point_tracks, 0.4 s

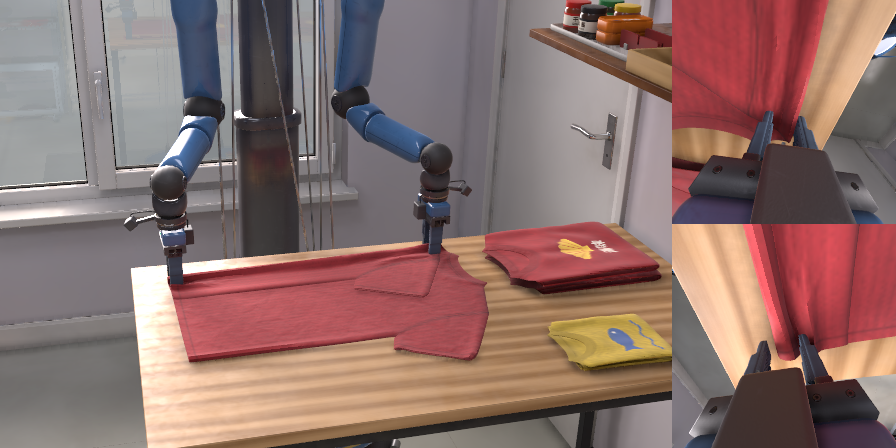R -363 116 2081, 0 92 39, 28 38 -88, 42. L 232 52 2243, -1 92 39, -28 -38 88, 32. Base. Camera 944, 1 -92 -39
0: (170.6, 225.6, 2.034)
1: (172.5, 268.6, 2.109)
2: (175.9, 280.5, 2.054)
10: (433.1, 198.6, 2.196)
11: (426.5, 240.3, 2.266)
12: (434.4, 248.8, 2.220)
base: (0.000, 0.000, 0.000)

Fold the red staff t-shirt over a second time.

0: (170.2, 222.7, 2.036)
1: (171.5, 264.1, 2.119)
2: (175.8, 279.2, 2.048)
10: (432.2, 195.6, 2.199)
11: (423.4, 234.8, 2.282)
12: (435.9, 248.4, 2.210)
